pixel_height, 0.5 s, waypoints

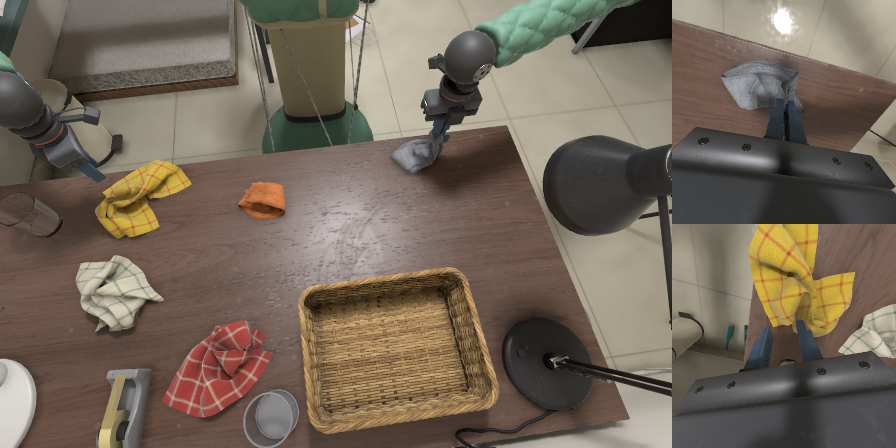R -538 629 404, 0 100 0, 60 0 -80, 34. L 236 657 520, 0 100 0, 99 0 15, 4. Base. Camera 740, -1 92 40, 100 1 0

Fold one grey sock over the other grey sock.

R093169111 L428134078504495483497 B500500500
